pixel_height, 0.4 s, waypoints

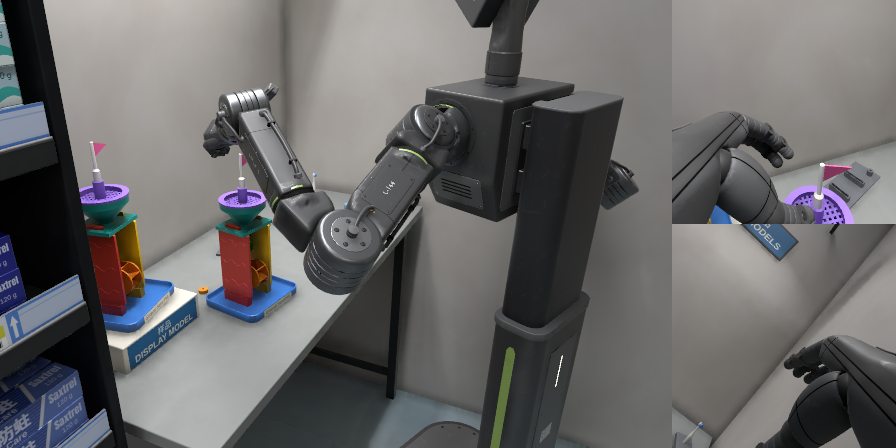R 384 317 1543, -71 65 28, -60 -76 24, 81, tips 13 -10 103, 18 89 104, 3 90 105, -11 90 102, -24 88 86. L -192 299 1038, 20 74 64, 90 13 -43, 44, tips 13 -11 104, 20 -67 106, 6 -68 105, -9 -34 55, -18 -33 50. Base. Camera 675, 0 40 92, 100 -1 0

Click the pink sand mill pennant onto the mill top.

R470107358500500500500r500500500 L242156387500500500501t500501500i500500500m500500500r500500500l499500499 B500500500
